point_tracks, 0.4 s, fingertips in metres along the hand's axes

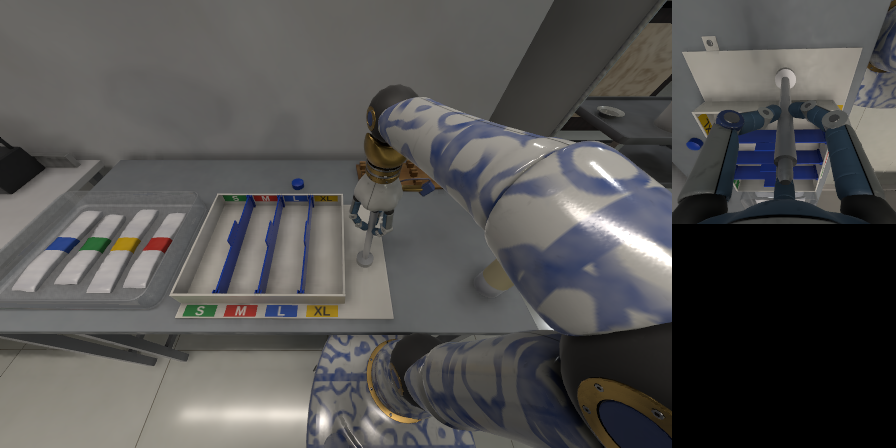R 81 2 512, 0 61 79, -52 67 -52, 11, tips 0 -12 145, 13 7 147, -11 8 146. Base. Head 0 52. Camera 570, 0 -62 -78
0: (378.6, 184.7, 0.417)
1: (373.6, 219.5, 0.520)
2: (367.6, 228.7, 0.504)
3 thumb: (0.000, -0.012, 0.145)
4 index: (0.013, 0.007, 0.147)
5 middle: (-0.011, 0.008, 0.146)
base: (0.000, 0.000, 0.000)
head: (0.001, 0.900)

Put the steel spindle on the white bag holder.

0: (379.0, 185.4, 0.419)
1: (377.1, 224.4, 0.514)
2: (365.3, 225.8, 0.512)
3 thumb: (0.000, 0.005, 0.135)
4 index: (-0.013, -0.006, 0.128)
5 middle: (0.014, -0.008, 0.127)
head: (-0.002, 0.898)
